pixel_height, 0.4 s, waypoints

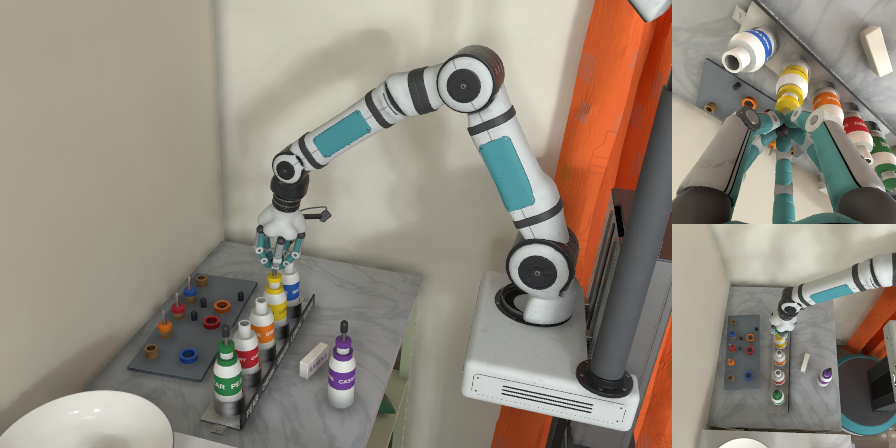R -108 793 1325, -16 98 10, -53 -1 -85, 9, tips 0 -13 147, 12 -3 147, 7 10 146, -8 10 148, -14 -4 146. Base. Camera 995, 2 46 89, 100 -4 0

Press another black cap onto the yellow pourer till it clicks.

R274260201500500500504t500497500i503498500m502502500r498503500l497498500 B500500500
